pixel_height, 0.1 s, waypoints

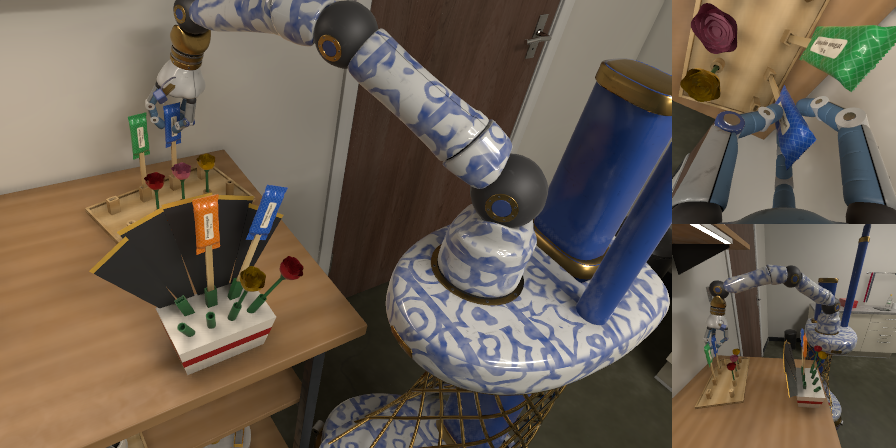R -268 590 1014, -23 97 8, -69 -22 69, 21, tips 0 -10 146, 20 12 146, -19 11 146. Base. Camera 762, 8 62 78, 99 -12 0

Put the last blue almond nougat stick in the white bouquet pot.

R172116188500500500485t500508496i489494495m511493495 B500500500
